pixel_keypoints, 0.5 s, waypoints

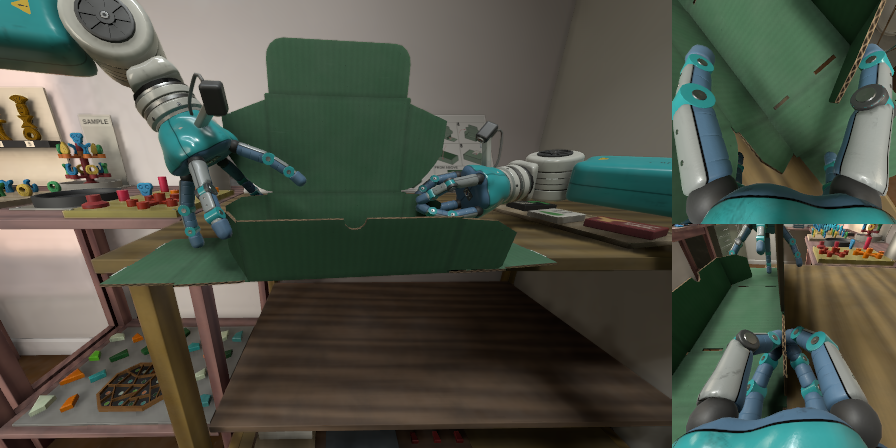R 138 -35 360, -98 21 -2, 8 44 89, 1, tips 0 -7 122, 7 0 123, 0 7 122, -7 0 123. L -116 -15 298, 50 81 30, 10 29 -95, 126, tips 0 81 118, 80 0 119, 0 -81 118, -81 0 119. Base. Head 0 17. Camera 125, 0 -96 -30

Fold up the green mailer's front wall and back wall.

R655447506585465511583473499t498528476i462497458m496468473r541498441 L354365510400513508429469505t500499500i502500498m500498499r500500500 B500500500
